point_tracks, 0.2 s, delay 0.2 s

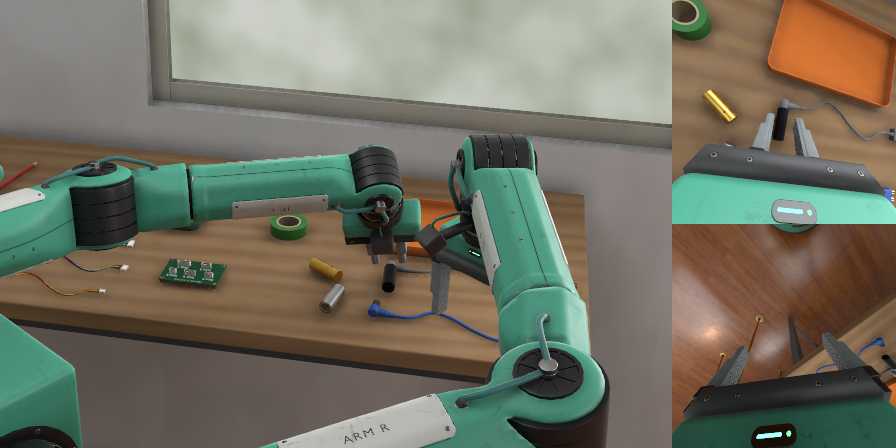R 172 118 1343, -3 88 48, -73 -35 59, 110. L 80 47 1704, 13 52 85, 99 -5 -13, 29. Camera 1736, 3 -87 -48
0: (487.8, 234.7, 1.285)
1: (523.1, 344.2, 1.304)
2: (435.9, 300.7, 1.381)
10: (379.8, 212.2, 1.603)
11: (403.7, 252.8, 1.701)
12: (371.4, 254.3, 1.707)

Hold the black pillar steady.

0: (487.9, 234.9, 1.285)
1: (523.4, 344.4, 1.304)
2: (436.1, 300.9, 1.381)
10: (379.6, 231.4, 1.615)
11: (403.6, 270.8, 1.713)
12: (371.6, 272.0, 1.720)
